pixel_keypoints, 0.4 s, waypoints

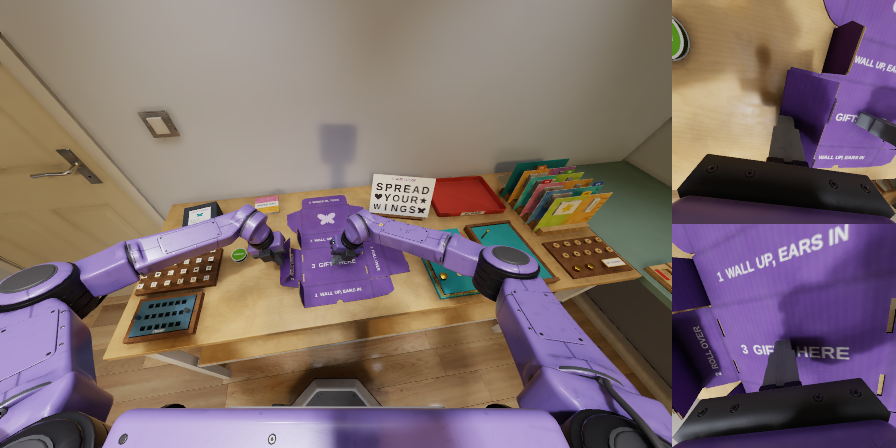R -3 128 787, -38 60 71, 92 13 38, 0. L -183 116 727, 16 57 80, 97 -22 -4, 0. Base. Head 0 50. Camera 1501, 0 -64 -77

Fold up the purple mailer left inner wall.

R512527509494554504502555509 L452511483467541485458544485 B500500500 E500500
